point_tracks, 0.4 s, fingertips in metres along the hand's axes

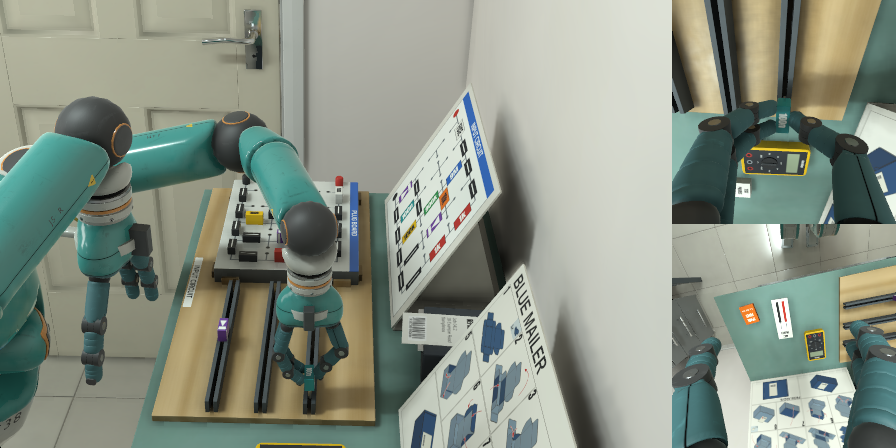R -239 113 1014, -2 85 52, 16 -51 84, 126, tips 0 -75 146, 12 74 147, -12 74 147. L -37 208 1306, -1 86 51, 100 1 0, 8, tips 0 12 144, 12 -13 146, -12 -13 146. Base. Camera 931, 2 -85 -52
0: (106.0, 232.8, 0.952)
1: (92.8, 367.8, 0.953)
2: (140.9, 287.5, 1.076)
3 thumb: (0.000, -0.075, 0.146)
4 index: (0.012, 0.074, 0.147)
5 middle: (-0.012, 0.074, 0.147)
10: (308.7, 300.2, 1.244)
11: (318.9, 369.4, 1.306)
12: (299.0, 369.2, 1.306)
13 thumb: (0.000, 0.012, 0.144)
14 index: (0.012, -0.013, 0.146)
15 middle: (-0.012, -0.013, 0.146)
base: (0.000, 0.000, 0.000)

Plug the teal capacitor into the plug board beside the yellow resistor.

0: (106.1, 233.0, 0.952)
1: (93.0, 368.0, 0.953)
2: (141.0, 287.6, 1.076)
10: (305.3, 264.4, 1.245)
11: (312.4, 334.4, 1.308)
12: (298.5, 336.1, 1.304)
13 thumb: (0.000, -0.015, 0.128)
14 index: (0.012, 0.009, 0.135)
15 middle: (-0.012, 0.010, 0.135)
